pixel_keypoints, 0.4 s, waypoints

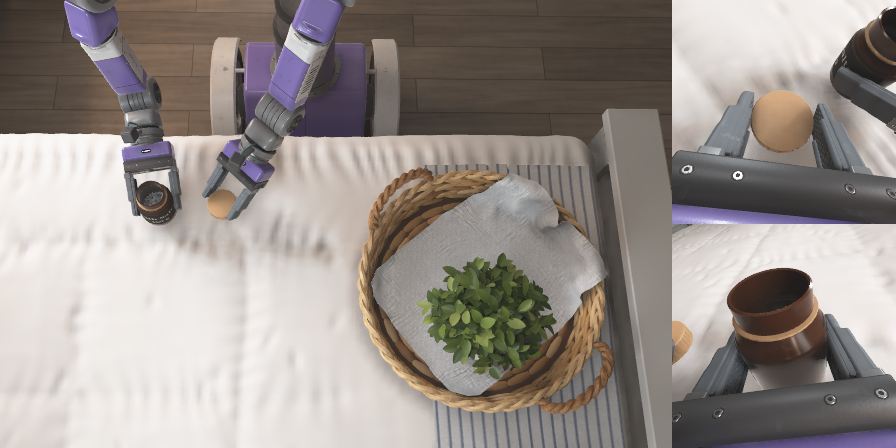R -353 -34 1413, 16 99 -5, -98 16 -8, 70. L -223 -42 1402, -55 73 41, -73 -66 20, 58. Camera 1399, 3 -32 -95

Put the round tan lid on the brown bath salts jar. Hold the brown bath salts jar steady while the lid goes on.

R346369510386440514352461511 L430347467385402468408436470
